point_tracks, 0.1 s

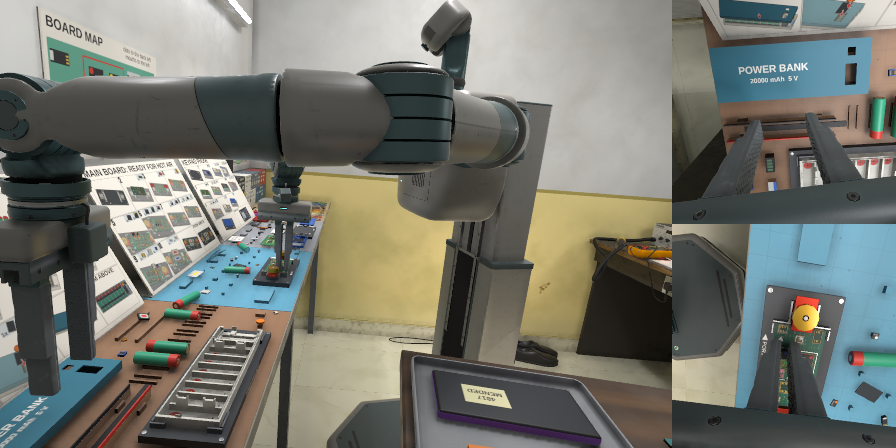R -138 105 957, -7 97 22, -100 -8 2, 9. L -294 152 403, -7 97 21, -4 -22 98, 50. Base. Camera 352, 7 -97 -21
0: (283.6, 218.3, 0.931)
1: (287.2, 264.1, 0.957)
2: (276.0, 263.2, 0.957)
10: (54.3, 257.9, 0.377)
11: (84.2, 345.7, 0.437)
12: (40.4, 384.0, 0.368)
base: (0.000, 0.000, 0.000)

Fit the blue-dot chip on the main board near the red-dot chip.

0: (283.3, 218.1, 0.932)
1: (289.0, 264.1, 0.957)
2: (274.0, 262.9, 0.958)
